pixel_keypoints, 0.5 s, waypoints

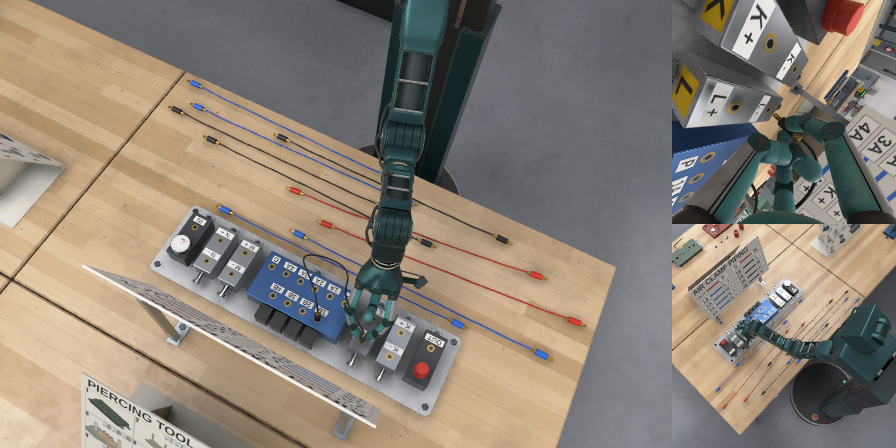R 59 216 1168, -25 95 20, -20 15 -97, 20, tips 0 29 104, 9 5 151, -12 7 153. Base. Camera 1233, 2 -44 -90

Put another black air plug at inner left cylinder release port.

R544579512528658505526663517t500500500i489494493m515492491 B500500500
